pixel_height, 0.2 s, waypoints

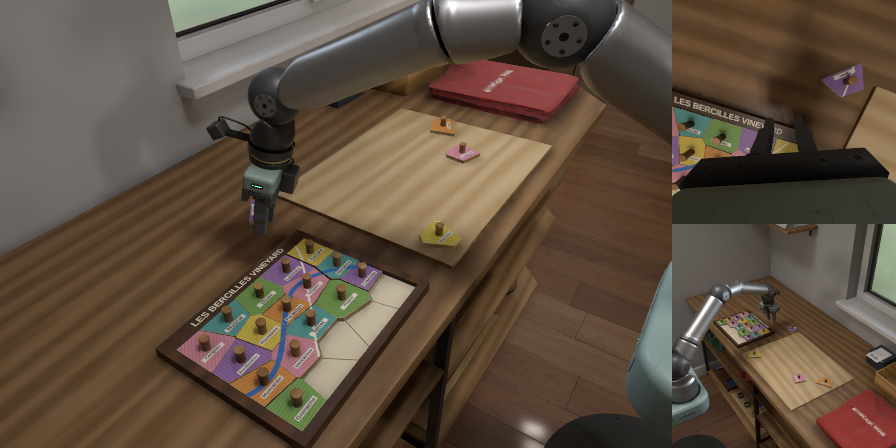R -141 484 670, -21 98 5, 21 0 98, 28. Camera 555, -3 60 80, 100 4 0

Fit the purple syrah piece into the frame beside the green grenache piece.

R259200071502510504500
